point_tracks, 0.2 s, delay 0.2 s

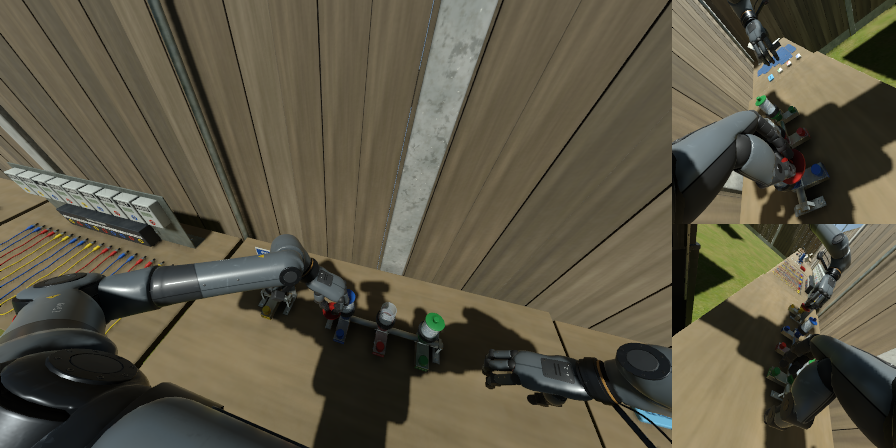R 371 348 473, 0 72 69, -90 -31 32, 62, tips 16 7 124, 27 86 125, 6 86 124, -16 86 121. L -15 233 624, 0 74 67, -98 -12 13, 7, tips 17 -36 124, 24 -57 125, 6 -60 126, -13 -51 121. Base. Camera 814, 0 -73 -68
0: (548.2, 373.0, 0.390)
1: (533.9, 398.8, 0.460)
2: (489.2, 377.6, 0.486)
3: (0.016, 0.007, 0.124)
4: (0.027, 0.086, 0.125)
5: (0.006, 0.086, 0.124)
6: (-0.016, 0.086, 0.121)
10: (329.0, 282.6, 0.543)
11: (325.1, 305.8, 0.626)
12: (334.4, 307.4, 0.623)
13: (0.017, -0.036, 0.124)
14: (0.024, -0.057, 0.125)
15: (0.006, -0.060, 0.126)
16: (-0.013, -0.051, 0.121)
base: (0.000, 0.000, 0.000)

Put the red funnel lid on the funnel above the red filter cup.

0: (548.2, 373.1, 0.390)
1: (533.9, 398.9, 0.460)
2: (489.1, 377.7, 0.486)
5: (0.006, 0.087, 0.124)
10: (371.6, 278.0, 0.549)
11: (363.3, 301.4, 0.632)
12: (370.4, 302.9, 0.629)
13: (0.019, -0.048, 0.120)
14: (0.024, -0.051, 0.123)
15: (0.006, -0.055, 0.123)
16: (-0.012, -0.051, 0.121)
